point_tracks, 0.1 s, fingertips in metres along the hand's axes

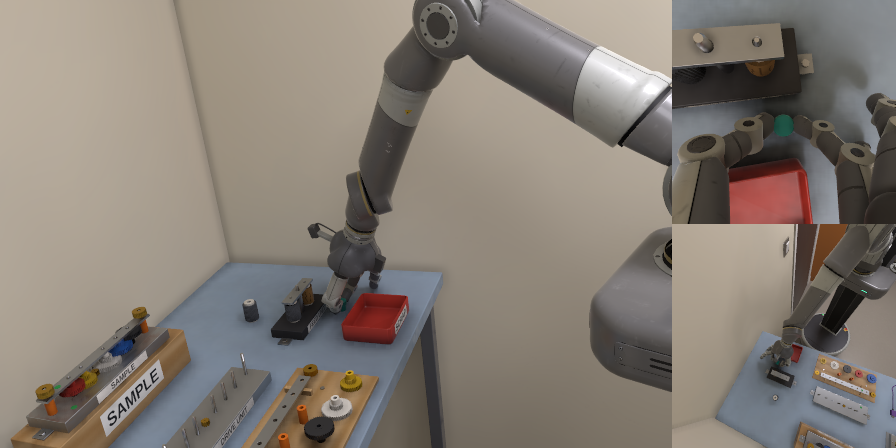R 11 155 1364, -18 77 62, 50 -47 73, 17, tips 0 -22 175, 30 95 176, 0 18 178, -30 95 176. Base. Camera 1527, -13 -92 -37
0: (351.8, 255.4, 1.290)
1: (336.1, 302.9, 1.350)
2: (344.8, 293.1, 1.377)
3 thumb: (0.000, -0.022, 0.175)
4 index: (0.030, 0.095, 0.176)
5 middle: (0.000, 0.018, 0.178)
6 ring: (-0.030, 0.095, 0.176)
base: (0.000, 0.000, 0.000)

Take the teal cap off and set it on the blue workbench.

0: (351.8, 255.9, 1.290)
1: (337.7, 301.7, 1.355)
2: (343.3, 295.5, 1.372)
3 thumb: (0.000, -0.020, 0.175)
4 index: (0.030, 0.094, 0.176)
5 middle: (0.000, 0.015, 0.177)
